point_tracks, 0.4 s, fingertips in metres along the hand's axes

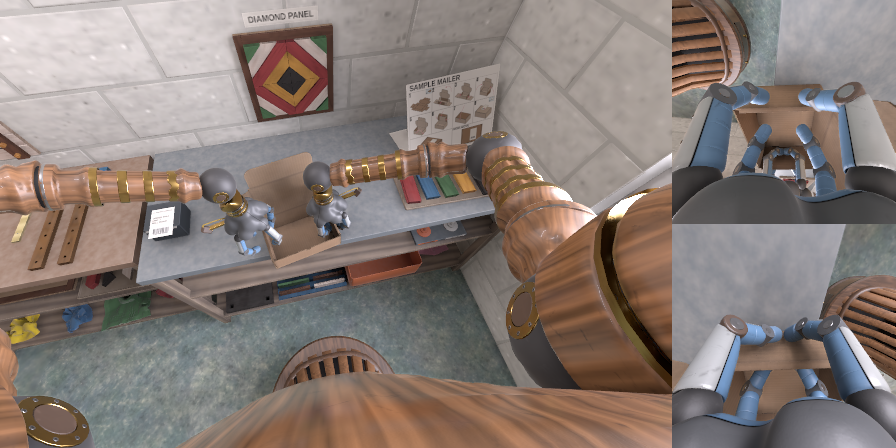R -15 4 972, 12 46 88, -41 83 -38, 11, tips 0 -17 172, 16 -3 169, -3 13 169, -14 3 169. L -234 41 870, 13 46 88, -91 -31 30, 65, tips 0 42 179, 42 0 178, 0 -42 179, -42 0 179. Base. Camera 1694, 0 -50 -86
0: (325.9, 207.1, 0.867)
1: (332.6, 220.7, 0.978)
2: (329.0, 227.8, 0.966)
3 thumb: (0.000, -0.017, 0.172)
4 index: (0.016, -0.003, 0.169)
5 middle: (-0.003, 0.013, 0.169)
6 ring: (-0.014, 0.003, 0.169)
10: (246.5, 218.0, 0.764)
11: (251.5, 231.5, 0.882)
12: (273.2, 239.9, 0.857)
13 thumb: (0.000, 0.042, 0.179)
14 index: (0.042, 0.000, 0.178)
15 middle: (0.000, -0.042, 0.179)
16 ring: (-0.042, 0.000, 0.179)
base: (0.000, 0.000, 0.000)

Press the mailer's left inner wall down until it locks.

0: (331.2, 205.6, 0.869)
1: (333.3, 221.8, 0.978)
2: (331.0, 226.3, 0.969)
3 thumb: (0.000, -0.005, 0.164)
4 index: (0.000, 0.003, 0.159)
5 middle: (0.003, -0.003, 0.158)
6 ring: (0.001, -0.005, 0.159)
10: (240.3, 220.5, 0.763)
11: (247.2, 233.4, 0.881)
12: (268.5, 241.7, 0.855)
15 middle: (0.000, -0.042, 0.178)
